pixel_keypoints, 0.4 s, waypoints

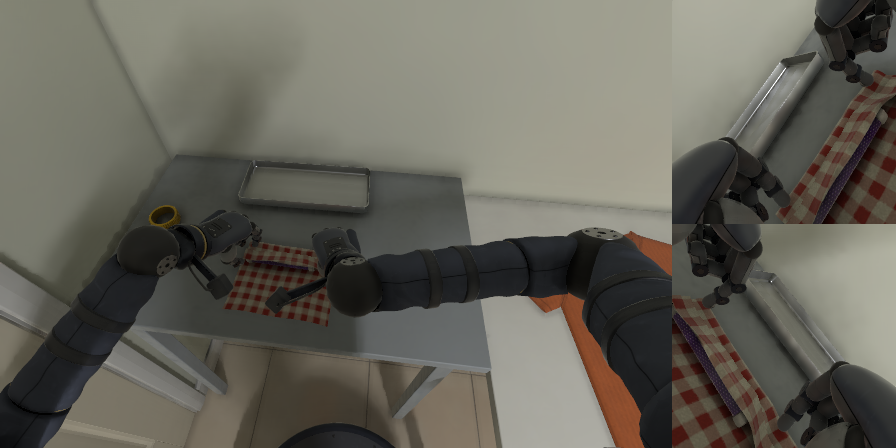R -14 79 635, 3 44 90, -28 -86 43, 17, tips 15 24 124, 15 70 125, 6 44 72, -10 40 66, -22 40 58. L -175 54 652, 2 45 89, -56 75 -36, 17, tips 15 -25 124, 15 -70 125, 6 -43 74, -10 -40 65, -22 -40 58. Base. Camera 582, 0 -62 -79

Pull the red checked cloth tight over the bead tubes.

R487525483t500500500i499499500m500500501r500500500l501499502 L389501480402554481416529485t500500500i500500500m500500499r500500501l501501502 B500500500
